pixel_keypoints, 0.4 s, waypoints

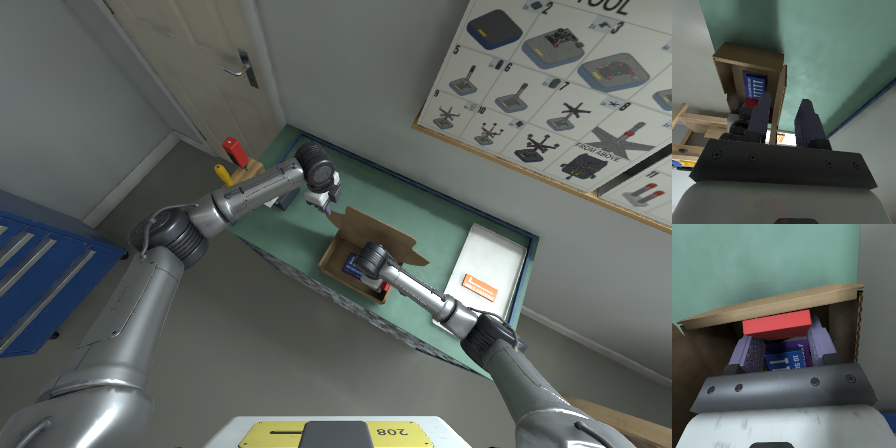R 142 181 791, 28 50 82, -50 80 -32, 54. L -24 -58 698, 14 45 88, 48 -81 33, 32. Base. Head 0 69. Camera 852, 0 -36 -93

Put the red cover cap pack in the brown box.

R540557445543560462534587466 L483430500 B500500500
